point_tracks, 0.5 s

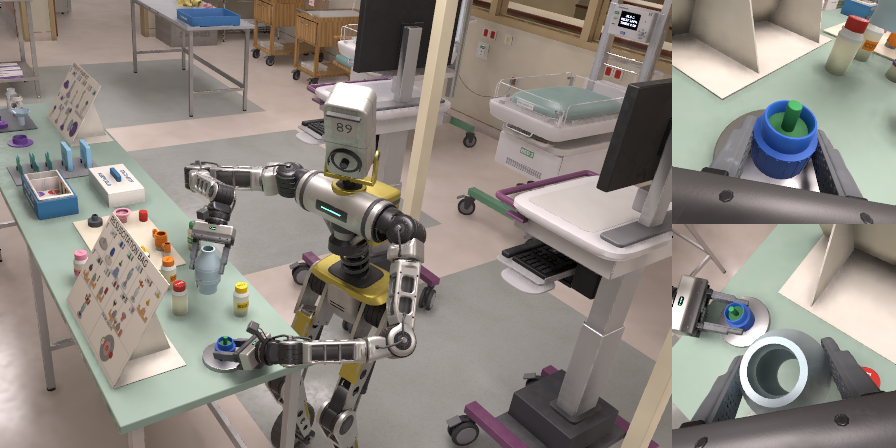R -353 119 1787, -17 97 -18, -98 -15 8, 71. L -296 333 1737, -87 4 50, 45 -38 81, 52. Base. Camera 1159, 10 -88 -46
0: (214.7, 224.1, 1.808)
1: (222.1, 269.2, 1.783)
2: (189.9, 263.9, 1.790)
10: (260.4, 350.3, 1.677)
11: (231.7, 340.9, 1.766)
12: (215.9, 355.2, 1.708)
base: (0.000, 0.000, 0.000)

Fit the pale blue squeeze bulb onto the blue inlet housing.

0: (228.6, 242.6, 1.771)
1: (240.8, 287.6, 1.753)
2: (210.4, 286.2, 1.746)
10: (260.5, 350.4, 1.677)
11: (230.6, 342.0, 1.762)
12: (217.0, 354.4, 1.711)
